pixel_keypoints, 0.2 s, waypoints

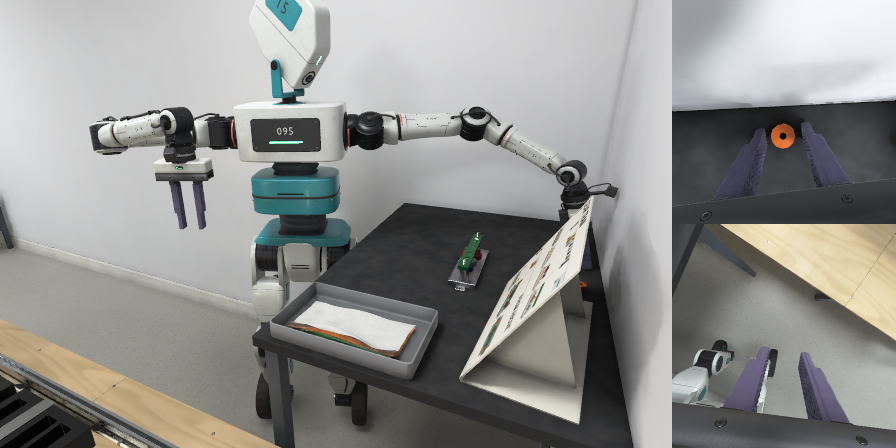R -370 -1 1049, 2 94 35, -100 -1 8, 40. L 707 104 1154, 28 93 23, -37 33 -87, 46. Base. Camera 538, -3 -94 -35

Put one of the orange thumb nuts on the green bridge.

R350430499368498500346498499 L740494501747555516745550486 B500500500
